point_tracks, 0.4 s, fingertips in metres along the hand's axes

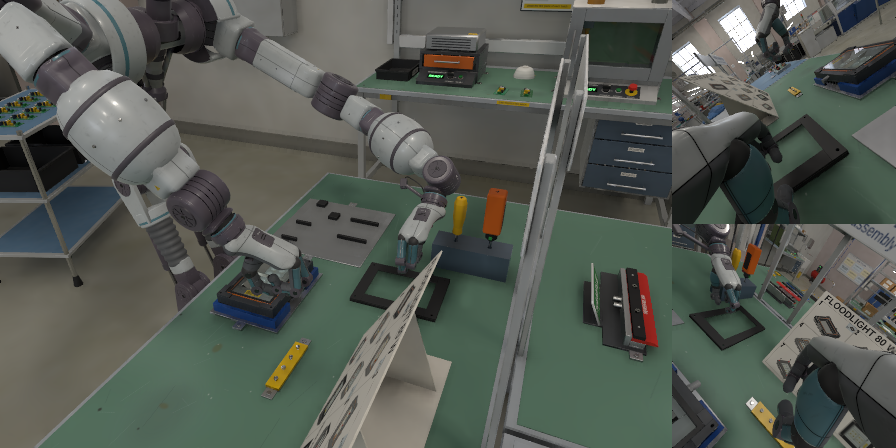R -110 142 944, 4 86 52, 99 4 -13, 4, tips 24 41 133, 27 76 135, 9 54 93. L 184 114 1209, -6 93 35, 46 -29 84, 22, tips 24 -29 133, 25 -87 135, 8 -54 93. Base. Camera 1550, -3 -86 -51
0: (272.6, 244.5, 0.882)
1: (273.1, 294.9, 0.945)
2: (284.9, 295.6, 0.942)
3 thumb: (0.024, 0.041, 0.133)
4 index: (0.027, 0.076, 0.135)
5 middle: (0.009, 0.054, 0.093)
10: (413.5, 223.7, 1.166)
11: (410.6, 265.1, 1.226)
12: (405.1, 271.2, 1.191)
13 thumb: (0.024, -0.029, 0.133)
14 index: (0.025, -0.087, 0.135)
15 middle: (0.008, -0.054, 0.093)
base: (0.000, 0.000, 0.000)

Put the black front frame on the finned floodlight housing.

0: (272.6, 244.4, 0.882)
1: (273.1, 294.8, 0.945)
2: (285.0, 295.5, 0.942)
10: (413.3, 227.1, 1.172)
11: (410.5, 268.1, 1.232)
12: (405.0, 274.3, 1.197)
